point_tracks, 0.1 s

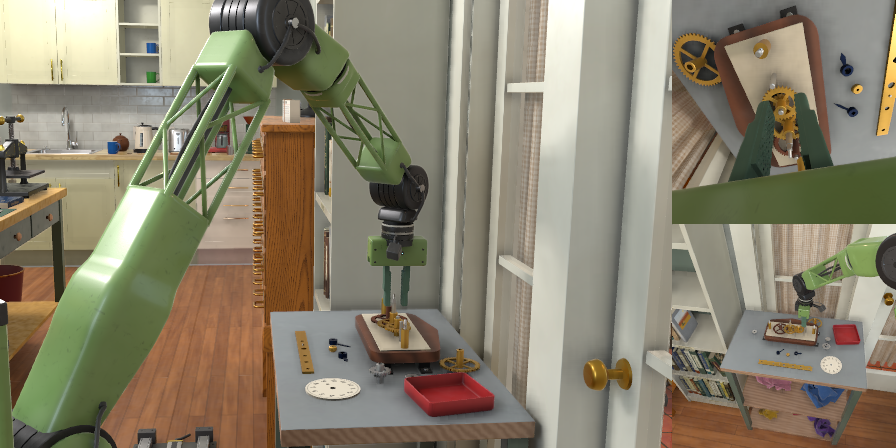R 118 164 1535, -2 99 16, -99 0 -11, 23. Base. Camera 526, 1 -99 -16
0: (396.1, 246.3, 1.516)
1: (404.9, 305.2, 1.537)
2: (383.6, 305.4, 1.533)
base: (0.000, 0.000, 0.000)

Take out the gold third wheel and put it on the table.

0: (397.8, 254.7, 1.544)
1: (406.8, 312.2, 1.566)
2: (385.9, 312.6, 1.562)
